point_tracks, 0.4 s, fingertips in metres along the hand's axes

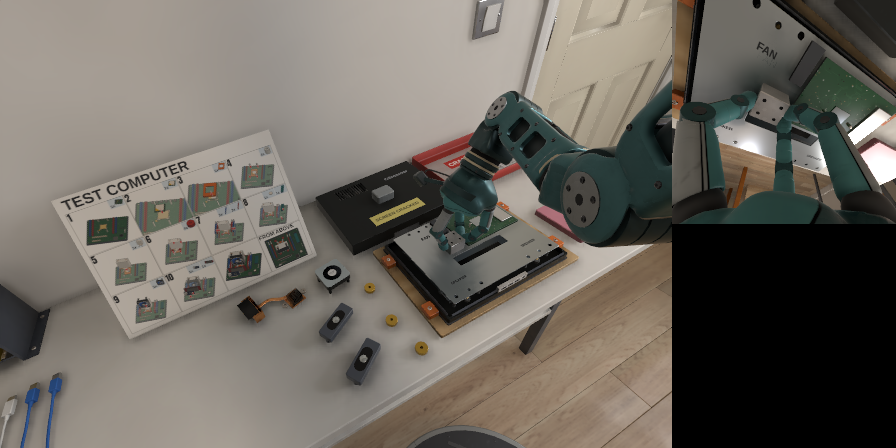R 256 23 660, 16 71 68, 89 -41 22, 20, tips 0 -43 151, 5 3 151, -5 3 153. Base. Camera 559, -13 -73 -67
0: (467.7, 188.3, 0.578)
1: (452.6, 238.5, 0.655)
2: (468.0, 230.5, 0.664)
3 thumb: (0.000, -0.043, 0.151)
4 index: (0.005, 0.003, 0.151)
5 middle: (-0.005, 0.003, 0.153)
base: (0.000, 0.000, 0.000)

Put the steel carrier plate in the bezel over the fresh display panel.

0: (466.9, 190.4, 0.577)
1: (447.8, 242.2, 0.653)
2: (471.7, 229.7, 0.666)
3 thumb: (0.000, -0.003, 0.134)
4 index: (-0.034, -0.020, 0.106)
5 middle: (0.037, -0.022, 0.103)
